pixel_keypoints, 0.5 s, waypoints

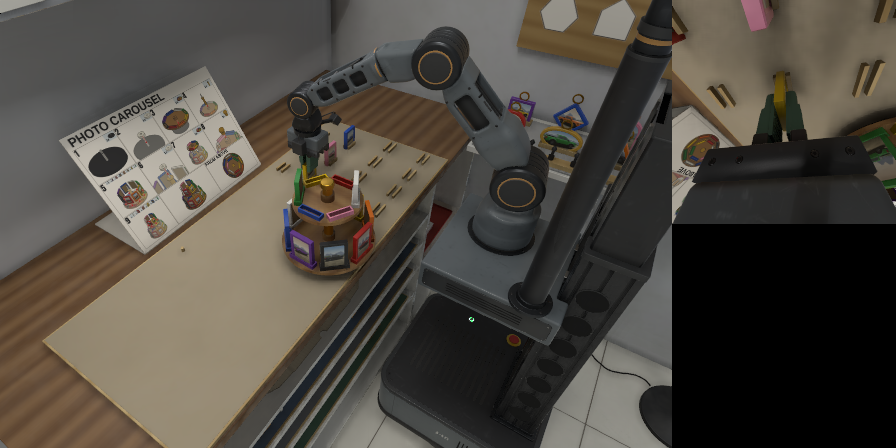R -71 -161 1194, 1 72 69, 83 38 -41, 9. Base. Camera 770, -1 -72 -69

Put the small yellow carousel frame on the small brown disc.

R470329440468392441476393448 B500500500
